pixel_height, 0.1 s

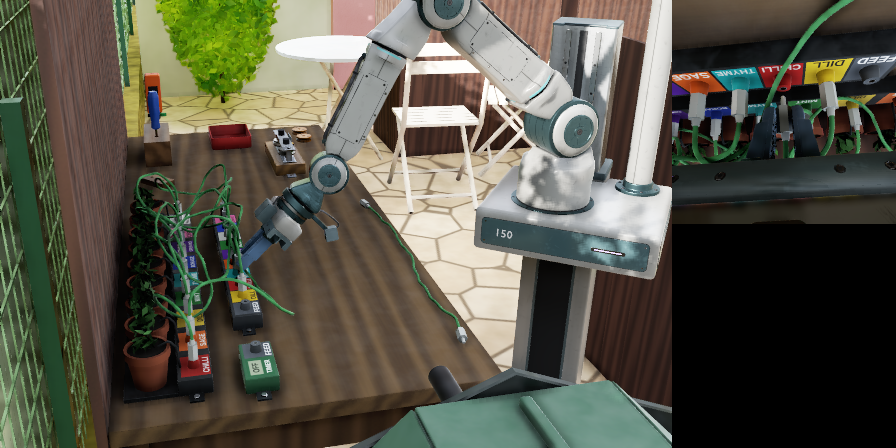R -171 621 1288, -70 70 -15, 22 0 -98, 15. Base. Camera 699, 0 39 92, 100 0 0

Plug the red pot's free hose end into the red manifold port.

R243261072500500500485 B500500500
